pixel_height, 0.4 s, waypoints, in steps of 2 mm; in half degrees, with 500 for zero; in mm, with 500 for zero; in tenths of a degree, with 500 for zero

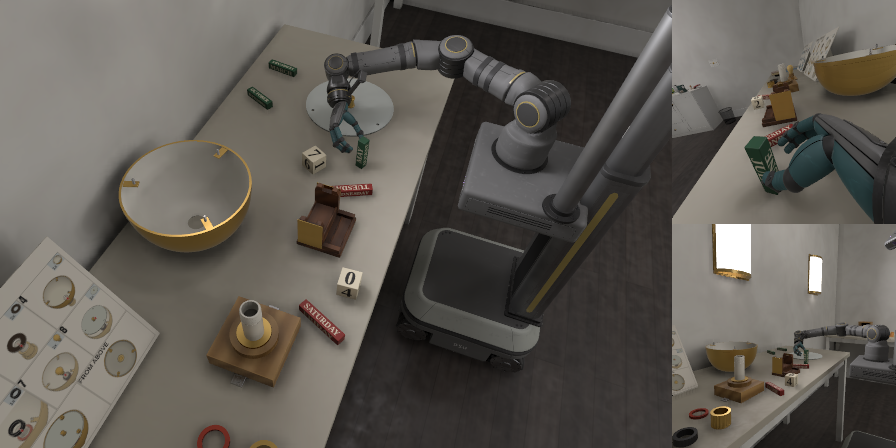R 95 913 973, 63 54 -56, -67 0 -75, 38, tips 12 14 105, 18 65 105, 3 65 105. Base. Camera 1759, 4 79 61, 100 -5 0

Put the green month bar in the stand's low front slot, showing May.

R356145421497496496500t500500500i500500500m500500500 B500499500
